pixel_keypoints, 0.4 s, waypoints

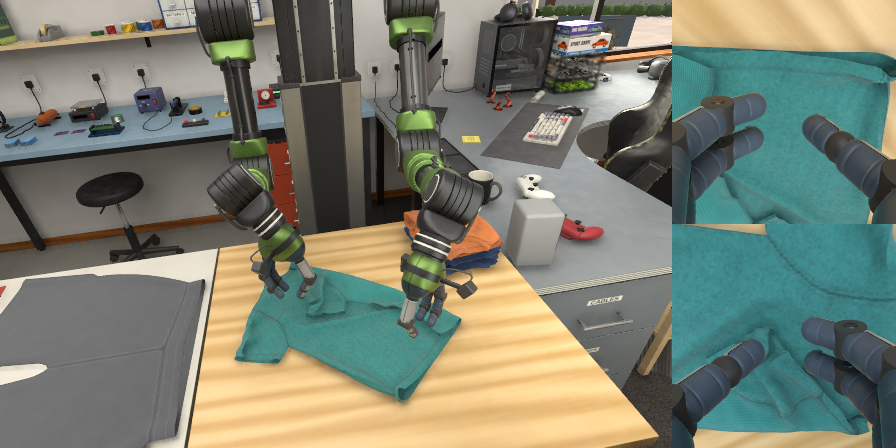R -91 134 785, 9 84 54, -94 -11 33, 23, tips 0 -21 145, 12 19 146, -12 19 146. L 150 177 696, 5 85 52, -67 42 -61, 22, tips 0 20 146, 12 -19 147, -12 -20 146. Base. Camera 632, -7 -83 -55

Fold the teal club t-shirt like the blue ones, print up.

R472508622487575617469572609t500500500i500501500m500501500 L587567500577655502587637498t500500500i500499500m500500499 B500500500
